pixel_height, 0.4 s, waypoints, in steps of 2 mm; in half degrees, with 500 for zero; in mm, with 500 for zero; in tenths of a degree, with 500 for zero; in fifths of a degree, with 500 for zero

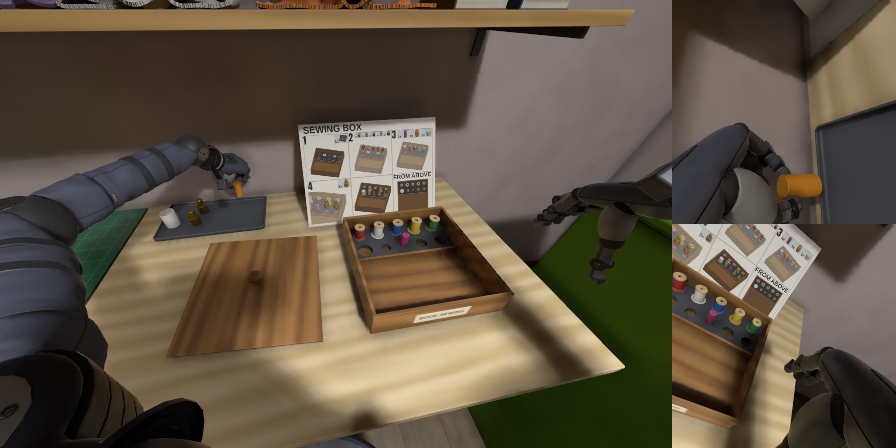R 363 273 257, 0 100 0, 0 0 100, 96, tips 15 -12 123, 21 106 124, 4 106 125, -13 107 122, -28 104 102. L -326 429 673, -33 88 34, -72 0 -70, 10, tips 15 -29 124, 15 -64 125, 7 -44 64, -10 -41 57, -22 -41 52. Base. Head 20 42. Camera 1310, 0 67 74, 100 0 0

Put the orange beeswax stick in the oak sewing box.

R566243518 L236173469500500500490t501488497i501511497m500499499r499499499l500499499 B500500500 E500500
